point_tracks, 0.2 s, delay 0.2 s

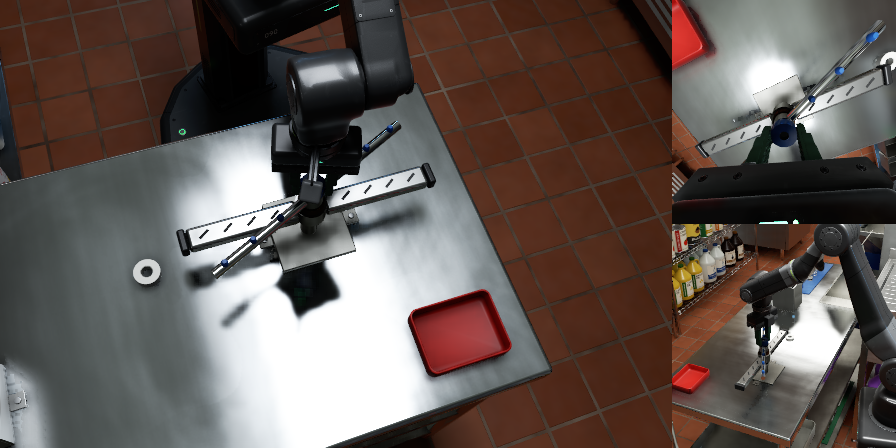R -32 -54 944, -8 42 90, -100 -3 -7, 34. Camera 985, 8 -42 -90
0: (316.2, 138.1, 0.836)
1: (331.3, 184.8, 0.946)
2: (292.0, 183.6, 0.942)

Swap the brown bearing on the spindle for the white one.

0: (316.4, 136.1, 0.835)
1: (337.3, 183.2, 0.946)
2: (286.4, 181.6, 0.941)
